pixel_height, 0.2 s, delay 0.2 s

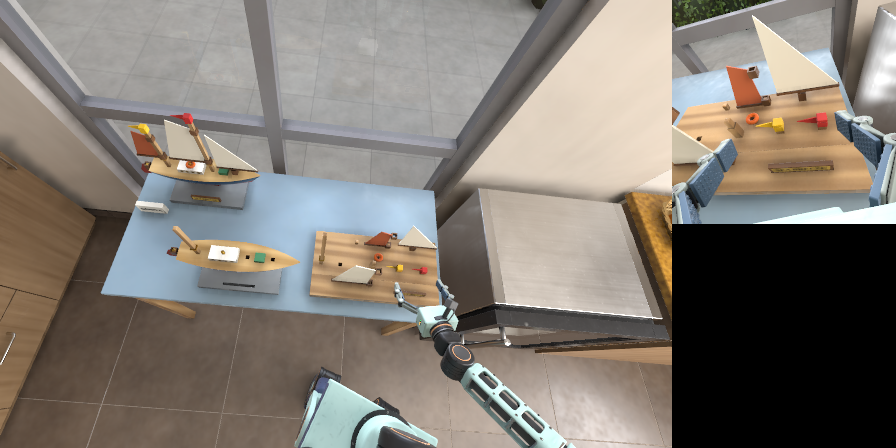R 349 963 237, -8 56 82, 100 0 9, 130. Base. Camera 1076, 8 91 42, 100 -8 0

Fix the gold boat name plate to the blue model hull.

R414295065502518500500 B500500500
